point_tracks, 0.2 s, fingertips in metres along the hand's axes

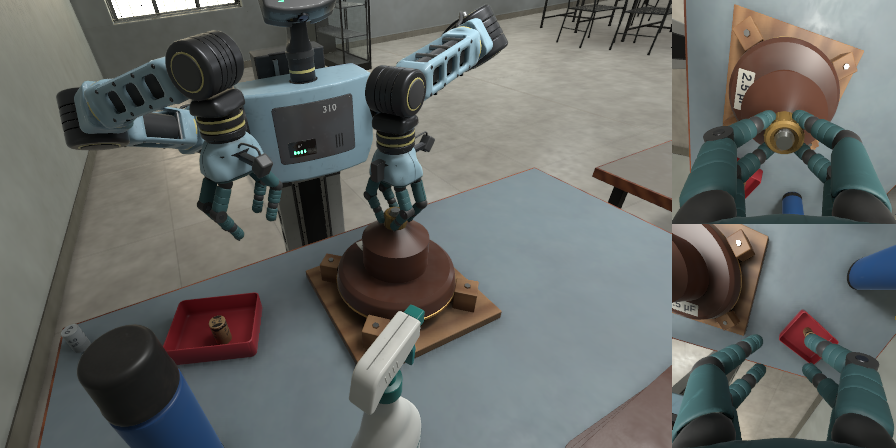R -135 -10 570, 8 81 58, -71 46 -54, 42, tips 19 -29 131, 19 29 131, -19 29 131, -19 -29 131. L 106 -15 669, 9 81 59, 64 41 -66, 15, tips 19 16 131, 19 -16 130, -19 -15 130, -19 16 130. Base. Camera 1459, -9 -81 -58
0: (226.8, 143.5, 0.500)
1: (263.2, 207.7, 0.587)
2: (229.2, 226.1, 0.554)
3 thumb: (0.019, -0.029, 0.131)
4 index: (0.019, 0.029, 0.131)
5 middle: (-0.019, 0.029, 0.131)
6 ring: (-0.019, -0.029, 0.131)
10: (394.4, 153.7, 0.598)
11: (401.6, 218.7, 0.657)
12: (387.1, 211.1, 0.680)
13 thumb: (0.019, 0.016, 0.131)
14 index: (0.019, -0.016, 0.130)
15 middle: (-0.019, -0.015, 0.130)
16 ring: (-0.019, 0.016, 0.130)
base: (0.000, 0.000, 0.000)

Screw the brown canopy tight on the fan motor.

0: (226.5, 143.8, 0.500)
1: (263.1, 208.0, 0.587)
2: (229.1, 226.4, 0.554)
10: (394.8, 154.8, 0.599)
11: (394.9, 218.9, 0.661)
12: (393.1, 212.5, 0.677)
13 thumb: (0.017, 0.000, 0.124)
14 index: (0.023, 0.011, 0.116)
15 middle: (-0.015, 0.009, 0.117)
16 ring: (-0.015, -0.011, 0.115)
